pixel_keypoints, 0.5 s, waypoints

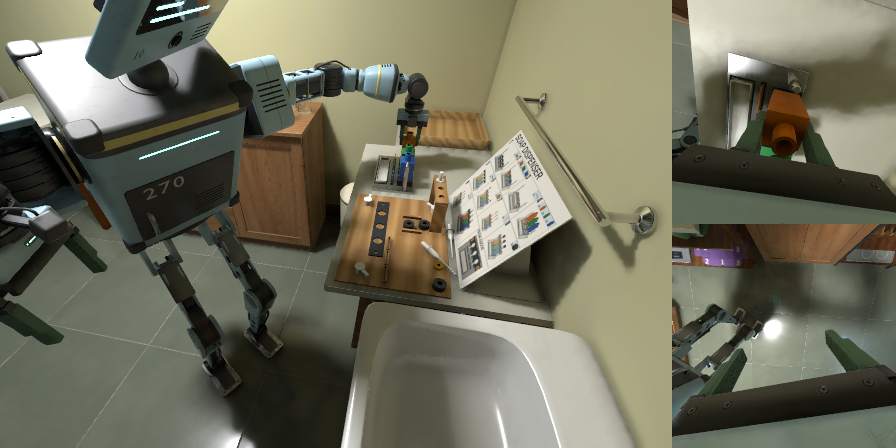R -369 103 445, 17 74 65, 8 64 -76, 110. L 283 -318 1222, 1 76 64, 98 12 -16, 48. Base. Camera 657, -1 -77 -64

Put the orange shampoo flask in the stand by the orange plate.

R168517500 L575336507578381507564379506 B500500500
